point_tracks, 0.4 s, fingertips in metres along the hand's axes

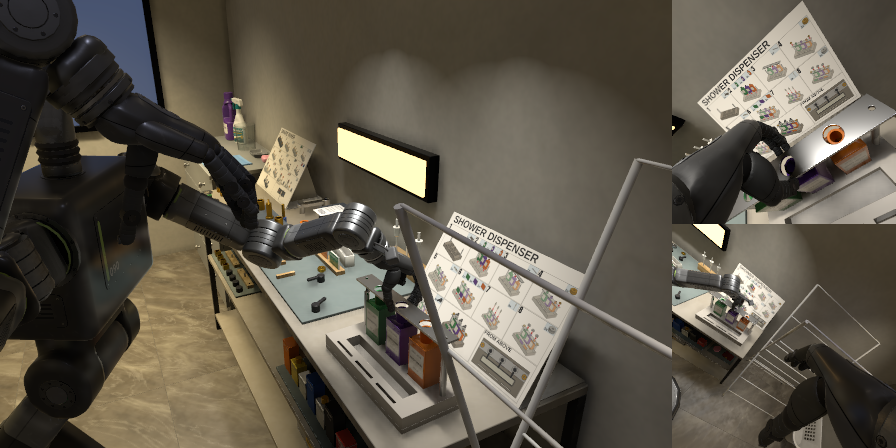R -153 -2 518, 2 93 37, 90 -18 39, 96, tips 15 -12 123, 21 106 124, 4 106 125, -13 107 122, -28 104 102. L 141 169 1074, 2 93 38, -89 20 -42, 39, tips 15 -21 124, 23 -74 125, 7 -74 126, -10 -43 56, -22 -42 51. Base. Camera 736, -2 -93 -37
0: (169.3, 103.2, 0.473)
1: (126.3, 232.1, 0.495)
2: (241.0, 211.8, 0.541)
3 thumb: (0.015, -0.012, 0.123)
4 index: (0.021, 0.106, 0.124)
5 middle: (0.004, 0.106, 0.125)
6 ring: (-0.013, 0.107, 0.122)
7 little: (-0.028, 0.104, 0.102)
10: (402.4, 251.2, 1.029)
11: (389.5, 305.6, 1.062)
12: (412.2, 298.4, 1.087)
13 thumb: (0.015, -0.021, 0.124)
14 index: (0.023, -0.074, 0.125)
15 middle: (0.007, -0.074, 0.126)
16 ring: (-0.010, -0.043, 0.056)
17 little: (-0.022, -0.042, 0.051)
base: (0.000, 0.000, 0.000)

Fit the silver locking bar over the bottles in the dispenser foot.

0: (169.1, 103.3, 0.473)
1: (126.2, 232.1, 0.495)
2: (240.9, 211.8, 0.541)
10: (402.4, 257.4, 1.032)
11: (392.1, 310.1, 1.070)
12: (409.0, 304.6, 1.088)
13 thumb: (0.017, -0.044, 0.118)
14 index: (0.022, -0.063, 0.123)
15 middle: (0.006, -0.062, 0.122)
17 little: (-0.021, -0.041, 0.051)
